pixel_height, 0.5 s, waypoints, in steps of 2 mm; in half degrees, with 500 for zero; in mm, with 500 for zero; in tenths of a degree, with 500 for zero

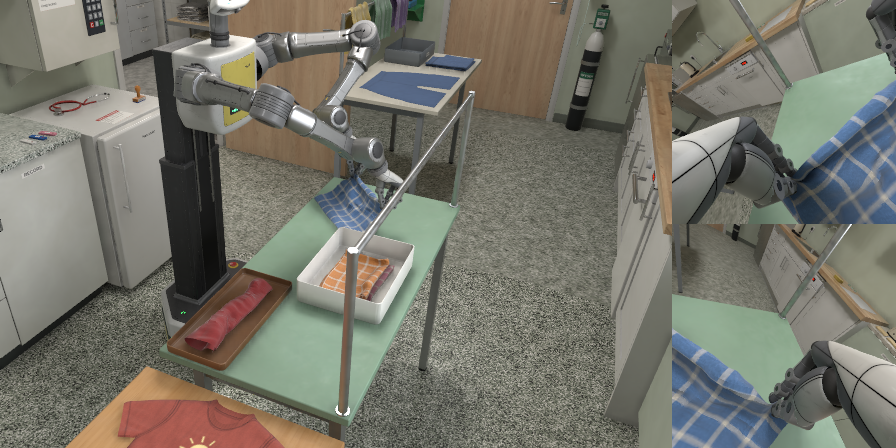R 199 922 1676, -10 99 -3, 92 10 37, 0, tips 17 41 135, 27 52 135, 6 55 136, -12 51 132. L 108 921 1904, -10 99 -3, -97 -10 -22, 0, tips 17 -40 135, 26 -52 135, 6 -54 135, -11 -51 132. Base. Camera 1847, 2 51 86, 100 -4 0

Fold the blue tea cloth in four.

R397213440497500506500t504531486i493485493m499490495r500500500 L367181441497496506500t503470487i494516492m499508496 B500500500
